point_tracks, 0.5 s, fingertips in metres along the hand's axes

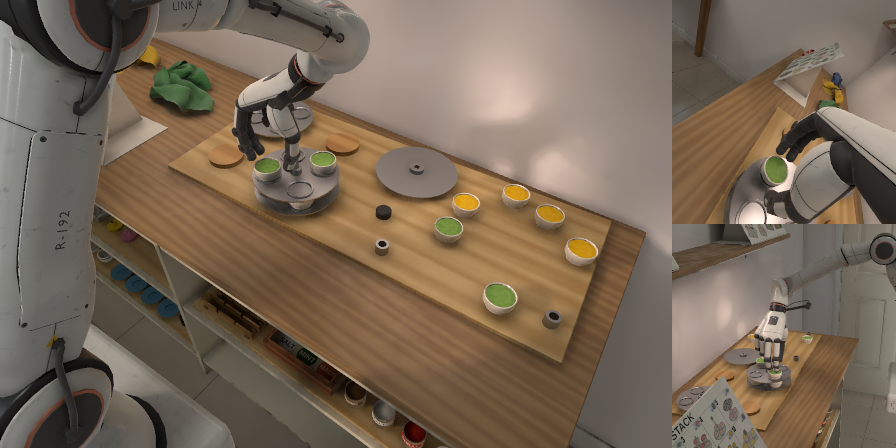R -125 -132 905, 0 70 71, -84 -39 39, 60, tips 21 26 177, 34 108 178, 9 107 178, -14 57 91, -31 56 84. Base. Camera 1514, 1 -71 -70
0: (263.7, 99.5, 0.819)
1: (286.8, 161.8, 0.889)
2: (254.4, 148.0, 0.920)
3 thumb: (0.021, 0.026, 0.177)
4 index: (0.034, 0.108, 0.178)
5 middle: (0.009, 0.107, 0.178)
6 ring: (-0.014, 0.057, 0.091)
7 little: (-0.031, 0.056, 0.084)
base: (0.000, 0.000, 0.000)

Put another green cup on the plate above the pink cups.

0: (312.6, 117.4, 0.774)
1: (332.6, 182.0, 0.843)
2: (297.4, 166.1, 0.876)
6 ring: (-0.014, 0.057, 0.094)
7 little: (-0.030, 0.056, 0.084)
